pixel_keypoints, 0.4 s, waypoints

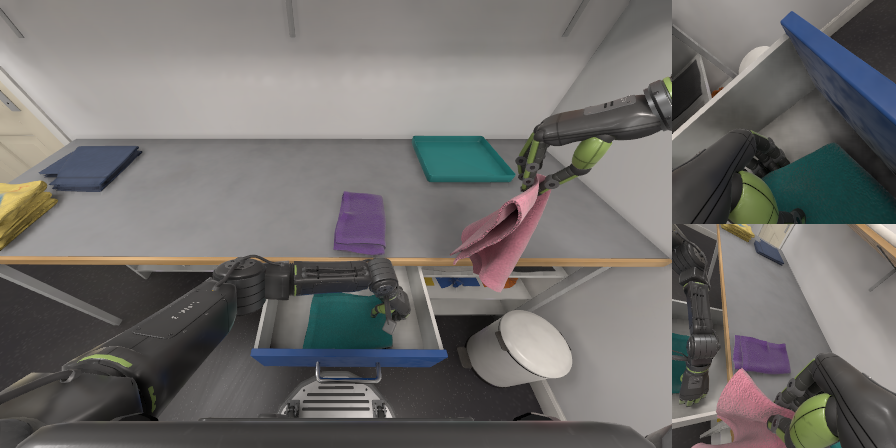R 319 -66 368, -1 66 75, -77 -48 42, 0, tips 17 33 124, 21 48 125, 4 45 124, -13 48 122, -28 49 110. L 143 271 662, -30 63 72, -95 -19 -23, 47, tips 15 -16 124, 21 -78 126, 4 -78 125, -13 -78 122, -28 -80 110. Base. Head 0 49. Camera 1354, 0 -66 -75

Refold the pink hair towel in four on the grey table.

R755324500699442500685435500t504541477i497476486m502490494r500499500l500500500 L570610489538632492562636491t500500500i500500500m500500500r500500500l500500500 B500500500 E500500
